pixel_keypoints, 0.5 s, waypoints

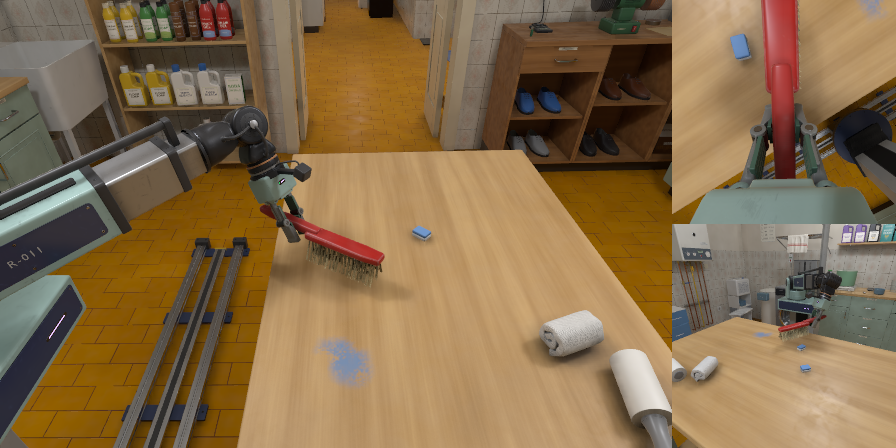R -79 15 876, 40 85 35, -53 52 -67, 20. Base. Camera 611, -3 -80 -59

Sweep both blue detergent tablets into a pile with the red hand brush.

R447446536475518525469525541 B500500500
